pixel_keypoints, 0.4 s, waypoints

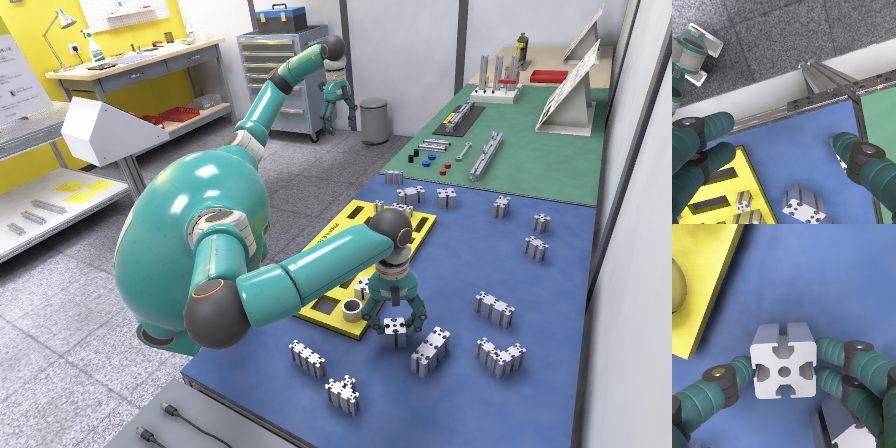R 116 204 797, 11 83 54, 99 -9 -6, 39, tips 0 -28 145, 12 28 146, -12 28 146. L 16 -313 1291, 10 83 54, 77 -41 48, 67, tips 0 43 145, 12 -41 147, -12 -41 147. Base. Camera 655, -11 -83 -55

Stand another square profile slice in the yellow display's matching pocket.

R555583500547652499567651501t500514497i500489498m500489498 L500297500515347501492360498t500501500i500500500m500499500 B500500500
